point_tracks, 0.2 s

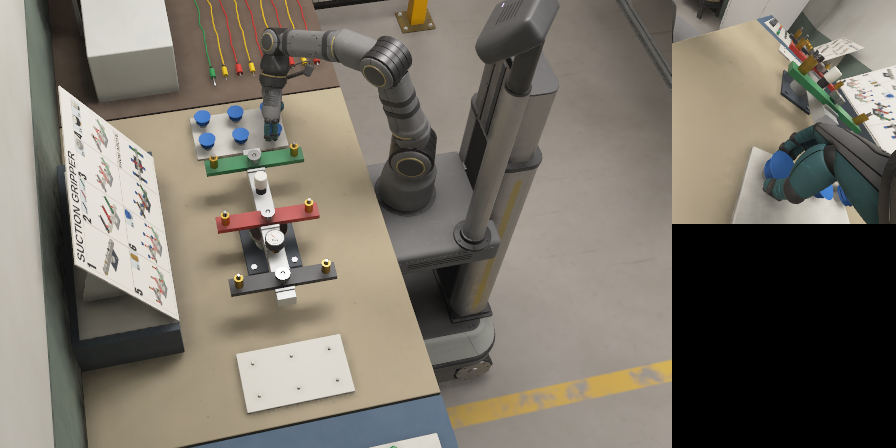R -148 -222 2138, -4 57 82, -19 80 -57, 24, tips 13 20 104, 20 56 105, 6 57 105. Base. Camera 2491, 5 -57 -82
0: (272.2, 95.7, 2.039)
1: (275.1, 123.3, 2.150)
2: (270.9, 137.1, 2.125)
3: (0.013, 0.020, 0.104)
4: (0.020, 0.056, 0.105)
5: (0.006, 0.057, 0.105)
base: (0.000, 0.000, 0.000)

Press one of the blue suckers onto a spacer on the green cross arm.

0: (272.3, 90.0, 2.024)
1: (274.2, 120.8, 2.130)
2: (271.9, 129.2, 2.115)
3: (0.015, 0.039, 0.099)
4: (0.019, 0.047, 0.103)
5: (0.005, 0.047, 0.101)
